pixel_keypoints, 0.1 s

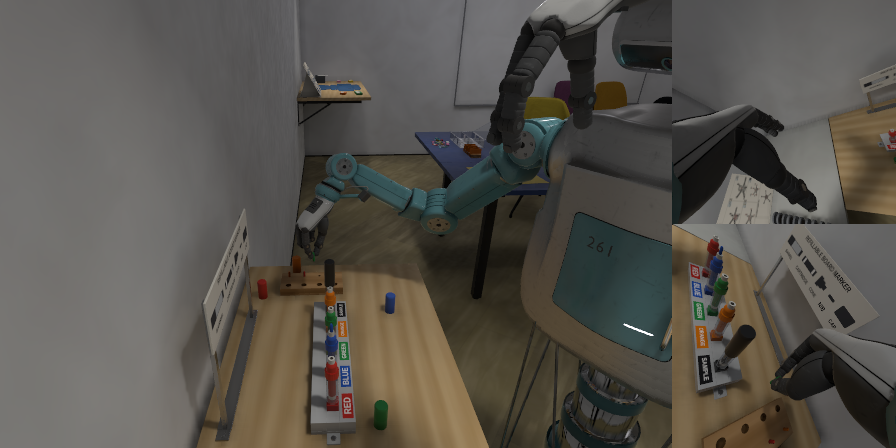R -56 71 1046, 0 90 43, -76 28 -58, 0, tips 15 39 124, 16 55 125, 7 44 66. L 189 -90 380, 1 90 43, 85 -23 47, 96, tips 15 12 123, 21 -106 124, 4 -106 125. Base. Camera 1465, -1 -90 -43

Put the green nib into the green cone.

R473477443478545445471549445t501506498i501495498m500500500 L739130500 B500500500
